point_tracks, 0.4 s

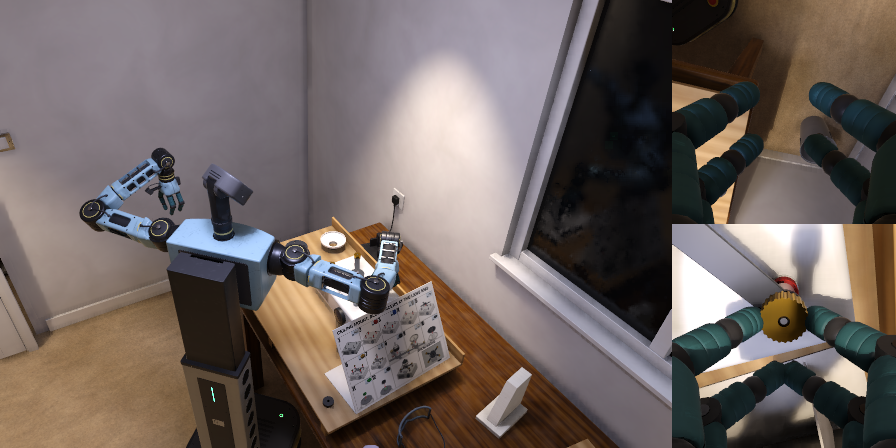R 187 236 1984, -2 80 60, 97 -13 20, 20, tips 19 -18 130, 19 18 131, -19 5 126, -19 -5 126. L -645 -65 2067, -3 80 60, -70 -44 56, 28, tips 19 22 131, 19 -22 131, -19 -21 131, -19 21 131. Base. Camera 1607, 3 -80 -60
0: (386.8, 261.3, 1.912)
1: (379.3, 286.0, 1.980)
2: (389.4, 284.4, 1.989)
3: (0.019, -0.018, 0.130)
4: (0.019, 0.018, 0.131)
5: (-0.019, 0.005, 0.126)
6: (-0.019, -0.005, 0.126)
10: (166.6, 180.9, 1.995)
11: (168.5, 204.1, 2.081)
12: (174.9, 209.2, 2.054)
13: (0.019, 0.022, 0.131)
14: (0.019, -0.022, 0.131)
15: (-0.019, -0.021, 0.131)
16: (-0.019, 0.021, 0.131)
base: (0.000, 0.000, 0.000)

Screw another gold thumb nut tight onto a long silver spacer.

0: (385.3, 261.5, 1.912)
1: (379.3, 285.0, 1.985)
2: (386.0, 285.6, 1.984)
3: (0.019, 0.005, 0.120)
4: (0.019, -0.017, 0.112)
5: (-0.019, -0.014, 0.114)
6: (-0.019, 0.014, 0.115)
10: (166.5, 180.9, 1.995)
11: (168.4, 204.1, 2.081)
12: (174.8, 209.3, 2.054)
15: (-0.019, -0.022, 0.131)
16: (-0.019, 0.021, 0.130)
